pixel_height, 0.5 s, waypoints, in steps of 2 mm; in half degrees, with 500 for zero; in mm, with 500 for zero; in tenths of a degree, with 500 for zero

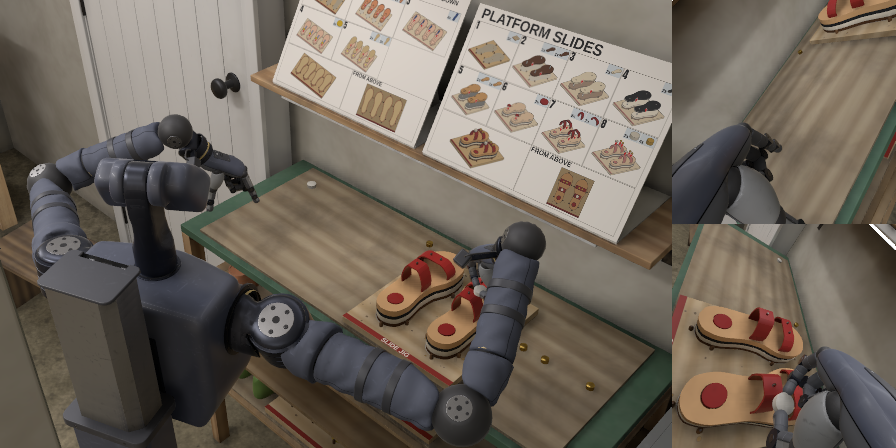R 263 1048 1199, 0 100 0, -26 0 97, 9, tips 18 30 107, 18 62 108, 6 44 65, -10 43 57, -22 42 52. L -248 1070 1546, 0 100 0, -96 0 -29, 63, tips 15 6 124, 15 -100 125, 6 -43 74, -10 -41 66, -22 -39 60. Base. Camera 1991, -1 59 81, 100 1 0

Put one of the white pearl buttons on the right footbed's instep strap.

R468282473500500500491t500503498i501495498m500500501r500500500l500500500 L232201461500500500501t500500500i500500500m500500499r500500500l501500500 B500500500
